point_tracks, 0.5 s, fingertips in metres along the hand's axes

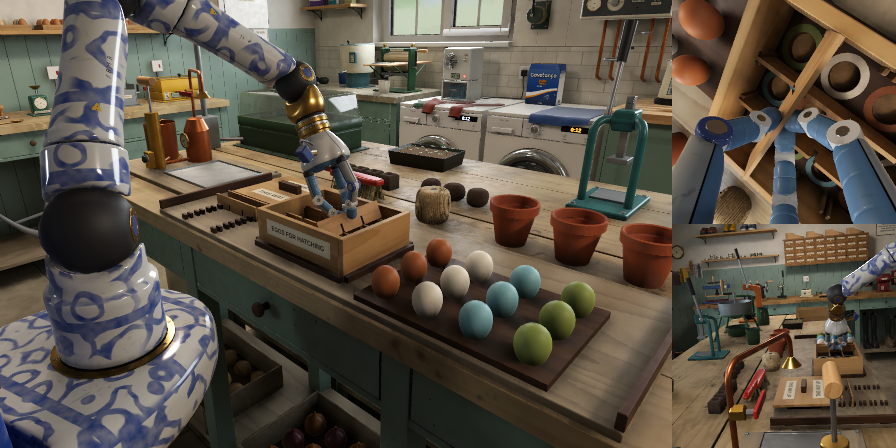R 18 -20 864, 36 93 3, -60 21 77, 0, tips 0 -11 146, 5 4 146, -6 4 145. Base. Camera 386, -2 -93 -36
0: (321.0, 149.5, 0.860)
1: (348.8, 210.7, 0.856)
2: (341.8, 213.3, 0.872)
3 thumb: (0.000, -0.011, 0.146)
4 index: (0.005, 0.004, 0.146)
5 middle: (-0.006, 0.004, 0.145)
base: (0.000, 0.000, 0.000)

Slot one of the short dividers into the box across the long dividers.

0: (320.6, 151.3, 0.863)
1: (347.4, 212.8, 0.860)
2: (340.5, 215.0, 0.876)
3 thumb: (0.000, 0.002, 0.140)
4 index: (-0.008, -0.005, 0.136)
5 middle: (0.008, -0.005, 0.136)
